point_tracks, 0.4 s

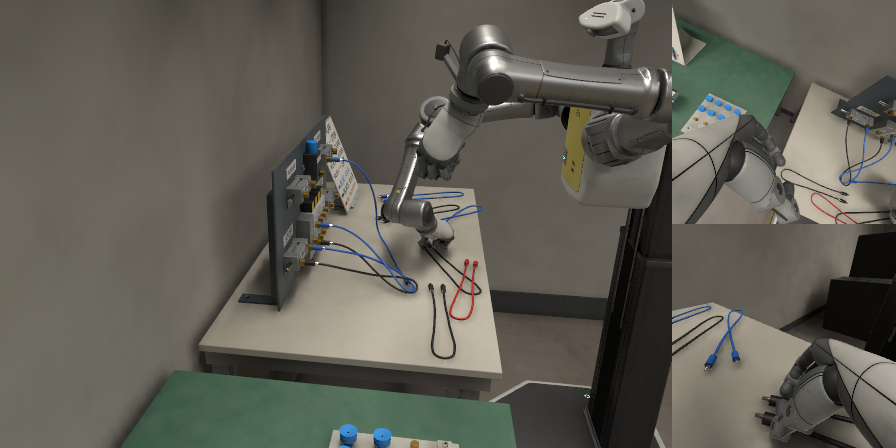R 298 64 1845, -15 57 81, 97 -9 24, 1, tips 18 37 118, 19 62 124, 7 47 75, -11 44 67. L 193 -110 1069, 25 35 90, 66 -74 11, 12, tips 16 -30 122, 18 -71 123, 6 -47 80, -11 -43 71. Base. Camera 759, 0 -93 -37
0: (441.5, 221.7, 1.748)
1: (427.2, 243.9, 1.843)
2: (433.5, 243.2, 1.848)
3: (0.018, 0.037, 0.118)
4: (0.019, 0.062, 0.124)
5: (0.007, 0.047, 0.075)
6: (-0.011, 0.044, 0.067)
10: (435.7, 129.6, 0.961)
11: (447.4, 155.9, 1.071)
12: (436.0, 168.8, 1.067)
13: (0.016, -0.030, 0.122)
14: (0.018, -0.071, 0.123)
15: (0.006, -0.047, 0.080)
16: (-0.011, -0.043, 0.071)
base: (0.000, 0.000, 0.000)

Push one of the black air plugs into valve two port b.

0: (443.3, 214.4, 1.730)
1: (427.2, 237.3, 1.824)
2: (436.9, 236.2, 1.832)
3: (0.017, 0.030, 0.121)
4: (0.018, 0.071, 0.124)
5: (0.007, 0.047, 0.077)
6: (-0.011, 0.043, 0.070)
10: (436.1, 129.6, 0.960)
11: (447.9, 155.9, 1.071)
12: (436.3, 169.0, 1.067)
14: (0.018, -0.070, 0.123)
